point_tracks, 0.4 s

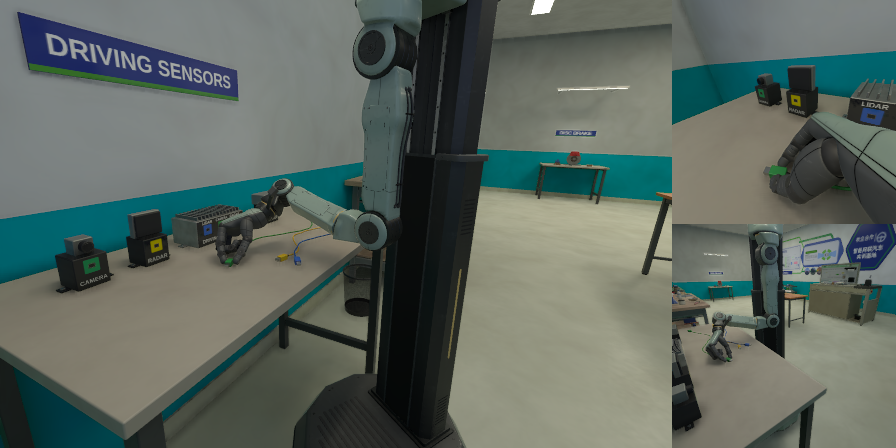R -293 94 897, -4 89 -45, -100 -3 3, 5, tips 21 38 149, 21 71 151, 8 52 90, -13 49 80. Base. Camera 351, 3 -96 -26
0: (236.7, 218.5, 0.951)
1: (233.5, 257.1, 0.896)
2: (224.5, 256.8, 0.897)
3: (0.021, 0.038, 0.149)
4: (0.021, 0.071, 0.151)
5: (0.008, 0.052, 0.090)
6: (-0.013, 0.049, 0.080)
base: (0.000, 0.000, 0.000)

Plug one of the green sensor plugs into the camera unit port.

0: (236.4, 214.8, 0.948)
1: (231.9, 253.2, 0.894)
2: (224.8, 253.0, 0.894)
3: (0.021, 0.055, 0.143)
4: (0.024, 0.055, 0.144)
5: (0.008, 0.051, 0.086)
6: (-0.013, 0.049, 0.076)
